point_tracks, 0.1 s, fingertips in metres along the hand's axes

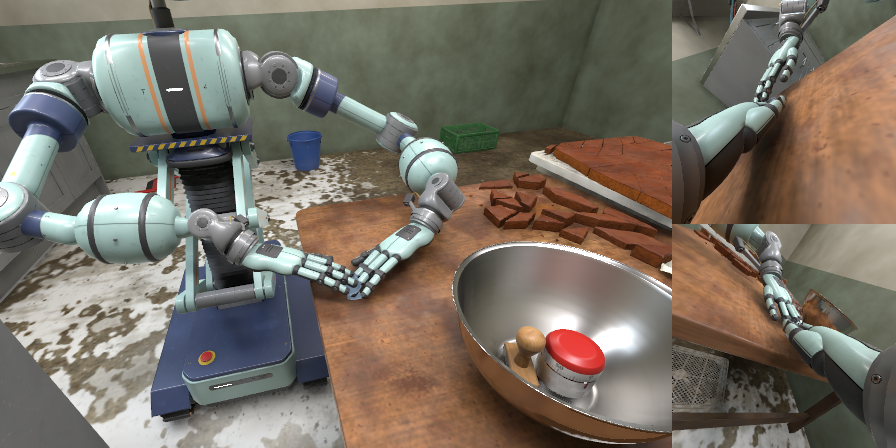R -56 137 613, 37 85 37, 90 -23 -38, 30, tips 55 104 74, 27 144 96, 3 154 101, -18 145 98. L 100 125 643, -15 95 28, 77 -7 64, 29, tips 55 -104 75, 26 -143 97, 2 -152 103, -18 -145 97. Camera 1007, -5 -85 -53
0: (277.9, 243.0, 0.568)
1: (294.3, 297.2, 0.622)
2: (317.2, 293.4, 0.603)
3 thumb: (0.055, 0.104, 0.074)
4 index: (0.027, 0.144, 0.096)
5 middle: (0.003, 0.154, 0.101)
6 ring: (-0.018, 0.145, 0.098)
10: (397.4, 229.0, 0.610)
11: (393.2, 283.3, 0.659)
12: (376.8, 288.1, 0.628)
13 thumb: (0.055, -0.104, 0.075)
14 index: (0.026, -0.143, 0.097)
15 middle: (0.002, -0.152, 0.103)
16 ring: (-0.018, -0.145, 0.097)

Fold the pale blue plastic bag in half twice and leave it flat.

0: (279.5, 243.8, 0.570)
1: (295.0, 297.6, 0.625)
2: (317.2, 294.2, 0.607)
3 thumb: (0.056, 0.104, 0.074)
4 index: (0.027, 0.143, 0.096)
5 middle: (0.007, 0.151, 0.104)
6 ring: (-0.018, 0.144, 0.098)
10: (396.4, 230.2, 0.610)
11: (392.5, 284.1, 0.660)
12: (376.8, 289.0, 0.631)
14 index: (0.025, -0.144, 0.096)
15 middle: (0.007, -0.150, 0.106)
